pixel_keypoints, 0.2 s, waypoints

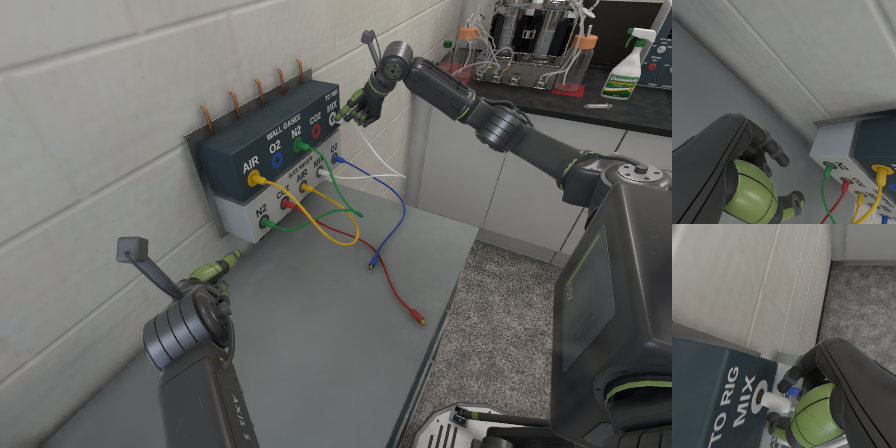R 16 -288 940, -79 48 38, 40 -7 91, 12, tips 15 28 124, 15 66 126, 7 44 72, -10 40 63, -22 40 58. L -180 61 561, 29 -42 86, 77 -42 -47, 17, tips 15 -24 124, 15 -69 125, 7 -43 74, -10 -40 66, -21 -39 59. Base. Camera 694, -4 -75 -66

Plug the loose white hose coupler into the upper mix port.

R546311505505341500509345501t500500500i500500500m500500502r500500502l500500501 L338623500396548500382560500t500500500i499500500m500500500r500500499l500500500 B500500500
